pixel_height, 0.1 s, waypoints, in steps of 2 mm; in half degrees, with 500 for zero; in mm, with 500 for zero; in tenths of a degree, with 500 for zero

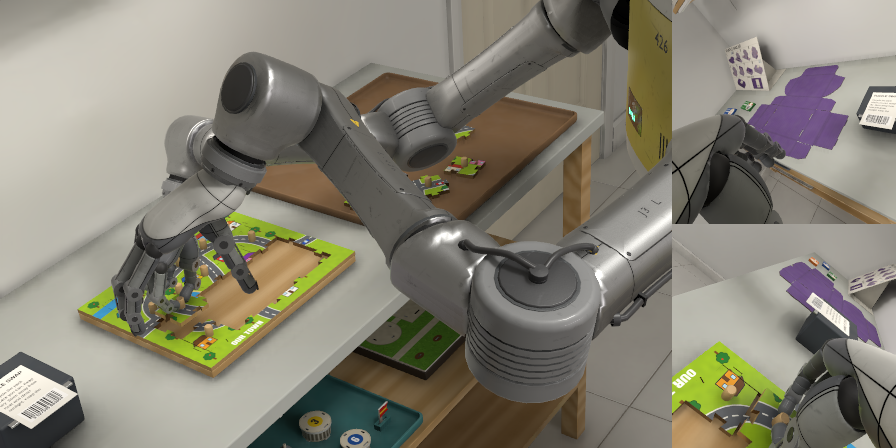R -317 912 1320, -1 100 -1, -56 -1 -83, 0, tips 18 39 122, 19 63 124, 7 48 74, -11 44 66. L -217 653 960, 1 100 0, 94 -1 35, 104, tips 9 10 133, 25 -112 135, 6 -113 135, -11 -113 131. Base. Camera 1764, -5 52 85, 100 10 0

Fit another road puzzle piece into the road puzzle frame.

R176311421500495501499t500503499i500497498m500500500r500500500 L190293555500501500500
